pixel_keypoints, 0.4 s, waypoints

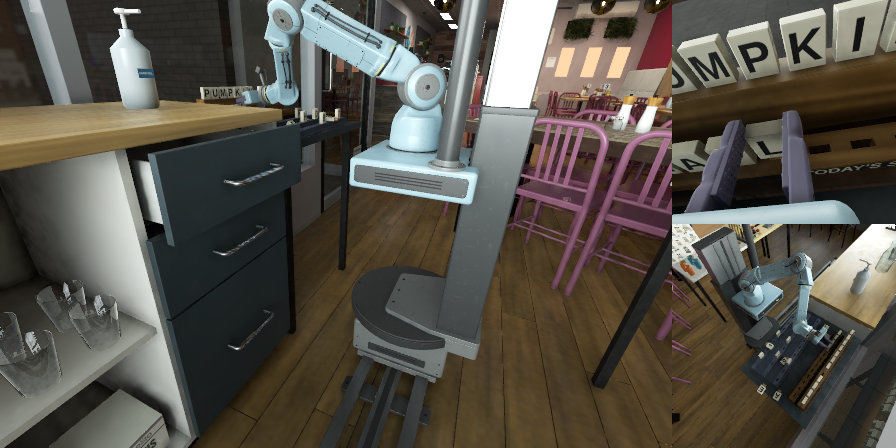R -351 -480 1223, -89 0 45, 42 -38 82, 31. Base. Camera 982, 3 -91 -42

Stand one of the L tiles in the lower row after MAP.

R434307502404316496414315506 B500500500
